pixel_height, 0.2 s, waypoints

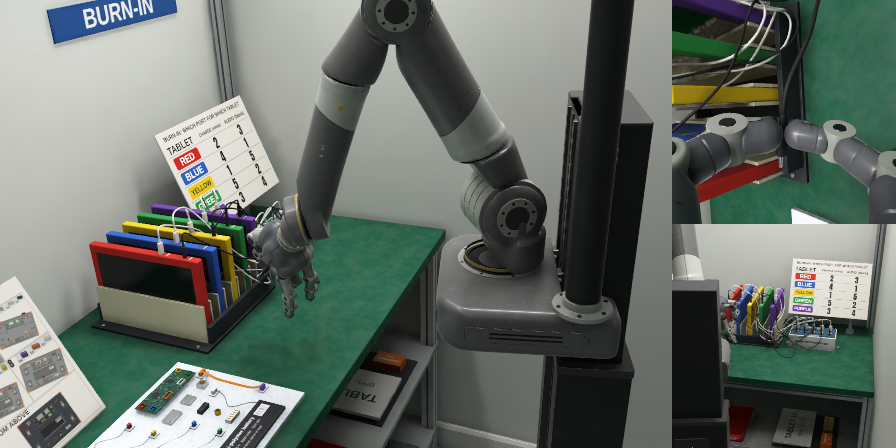R -179 685 1306, -36 68 64, 61 69 -39, 0, tips 0 -13 158, 30 99 174, 0 10 160, -30 99 174. Base. Camera 854, -2 41 91, 100 6 0

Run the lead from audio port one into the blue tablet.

R267253199524507492499t500516489i500498501m500475483r500498501 B500500500
